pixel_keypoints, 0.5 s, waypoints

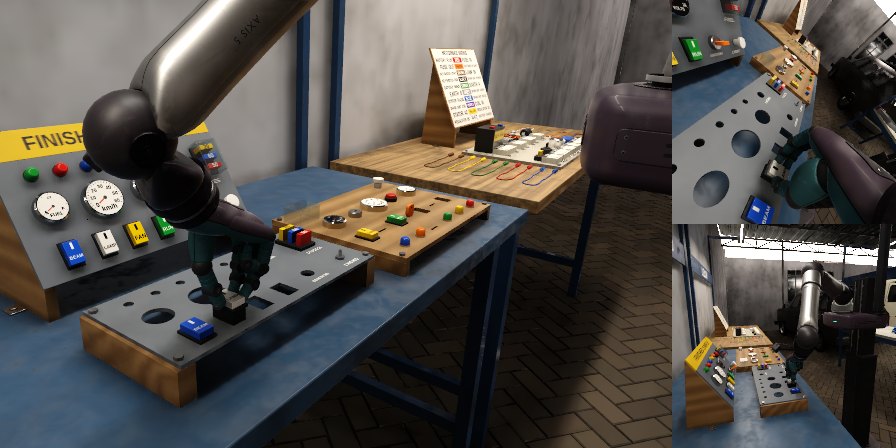R -126 81 619, -2 93 36, 58 -28 76, 15, tips 16 32 124, 24 62 125, 7 62 125, -10 43 56, -22 42 51. Base. Camera 335, 4 -94 -33

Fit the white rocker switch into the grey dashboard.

R389476509387623518400613499t504527489i497486495m499486494r500500500l500500500 B500500500
